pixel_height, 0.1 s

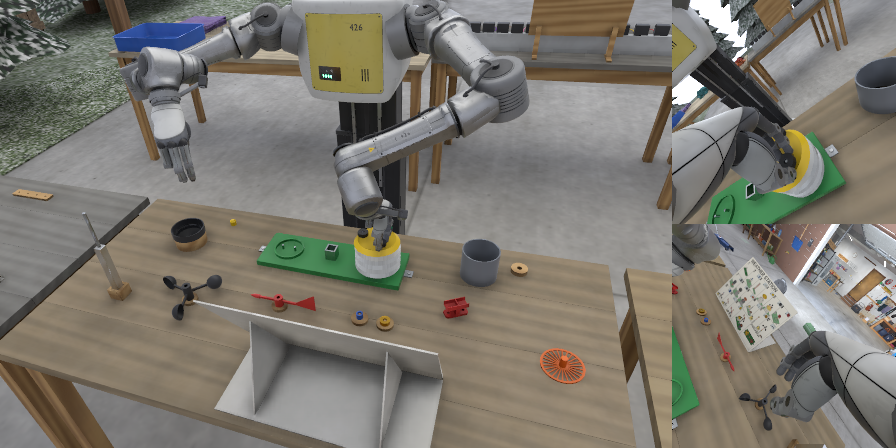R -372 524 952, 0 100 1, 19 0 -98, 33, tips 15 26 134, 25 75 135, 7 75 135, -11 44 71. L 56 725 908, -2 100 0, -29 0 -96, 17, tips 16 -34 134, 26 -67 135, 6 -67 134, -11 -47 60. Base. Camera 847, -4 59 81, 100 7 0

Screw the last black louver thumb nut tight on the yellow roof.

R187169322500500500499t500500500i500500500r500500500 L380239123499556499485t500484495i499505498m500503499r500501500 B500500500
